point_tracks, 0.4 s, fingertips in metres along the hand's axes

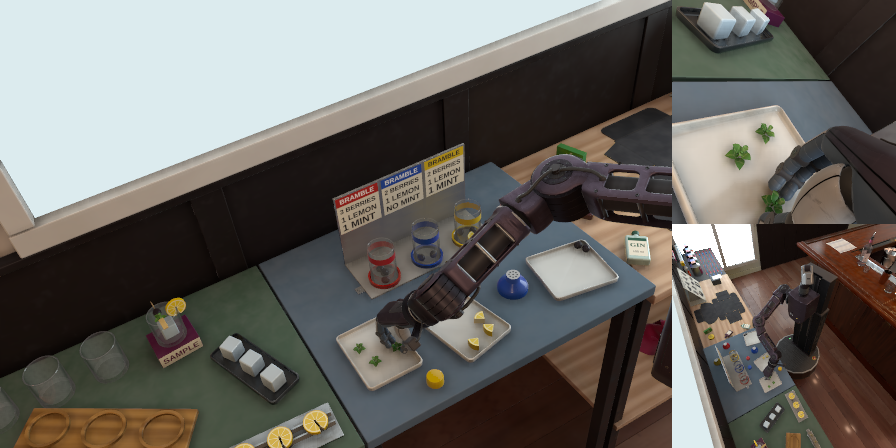R 112 223 1190, 14 75 64, -76 -33 55, 17, tips 13 24 105, 20 53 105, 5 54 106, -8 34 56, -18 33 50. Base. Camera 966, -14 -75 -64
0: (389.6, 299.6, 1.113)
1: (403.5, 347.6, 1.180)
2: (387.2, 338.9, 1.200)
3 thumb: (0.013, 0.024, 0.105)
4 index: (0.020, 0.053, 0.105)
5 middle: (0.005, 0.054, 0.106)
6 ring: (-0.008, 0.034, 0.056)
7 little: (-0.018, 0.033, 0.050)
base: (0.000, 0.000, 0.000)

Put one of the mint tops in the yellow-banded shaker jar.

0: (389.2, 298.5, 1.111)
1: (402.0, 346.0, 1.179)
2: (388.0, 338.5, 1.197)
3 thumb: (0.013, 0.027, 0.104)
4 index: (0.020, 0.051, 0.105)
5 middle: (0.005, 0.053, 0.105)
6 ring: (-0.008, 0.034, 0.054)
7 little: (-0.018, 0.033, 0.049)
